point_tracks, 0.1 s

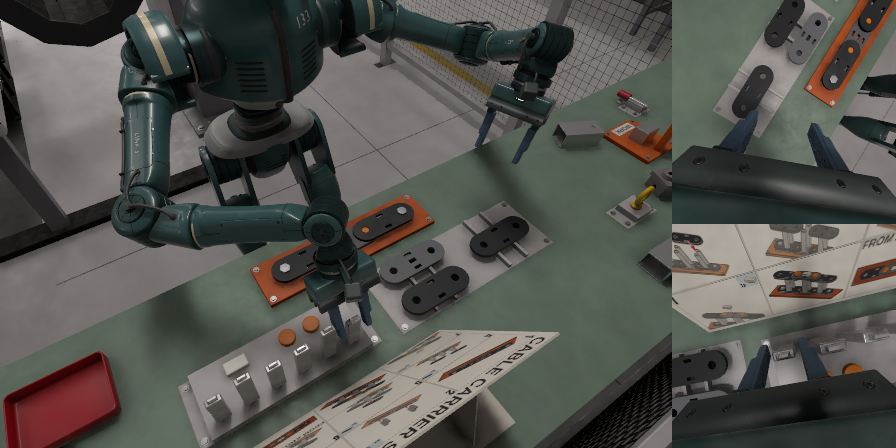R 30 172 714, 21 85 48, -86 40 -33, 40. L 332 -153 852, -24 82 52, -78 -48 40, 70. Base. Camera 746, -1 -64 -77
0: (337.9, 267.6, 0.657)
1: (367.3, 315.2, 0.724)
2: (337.7, 332.0, 0.705)
10: (525.2, 90.5, 0.790)
11: (477.2, 139.6, 0.870)
12: (518.5, 157.4, 0.834)
base: (0.000, 0.000, 0.000)

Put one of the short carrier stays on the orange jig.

0: (337.6, 268.1, 0.656)
1: (361.0, 318.8, 0.720)
2: (344.2, 328.5, 0.709)
